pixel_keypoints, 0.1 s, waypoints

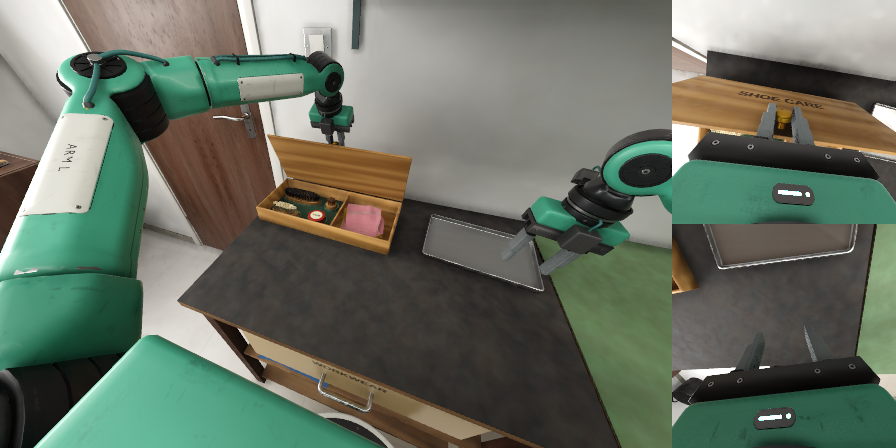R 365 70 431, -13 71 69, 93 34 -17, 60. L 2 -243 692, 14 44 89, 93 24 -26, 23. Camera 521, 0 -74 -67

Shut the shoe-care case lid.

R745484501667542500712565501 L482362452495414458485411456
